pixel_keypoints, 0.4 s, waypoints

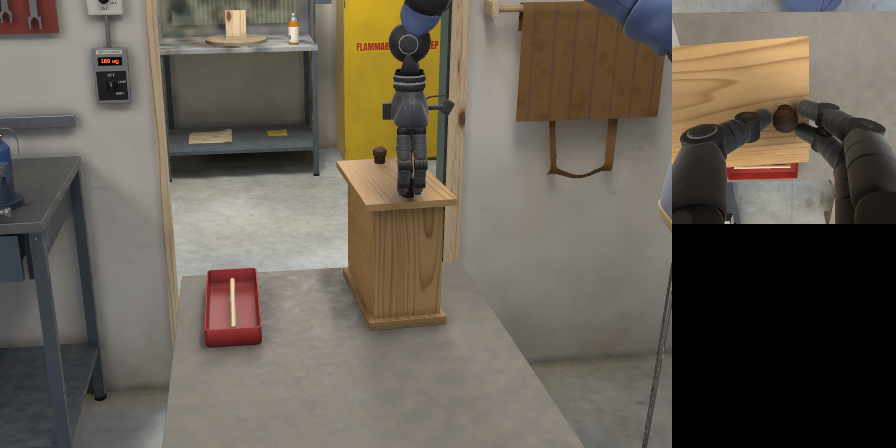R 140 -84 1674, 2 95 33, 4 32 -94, 28, tips 0 -26 176, 15 24 178, -15 25 178. Base. Camera 797, -1 -94 -34

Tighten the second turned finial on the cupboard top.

R570343500559430497580438503t500501500i500500500m500499500 B500500500
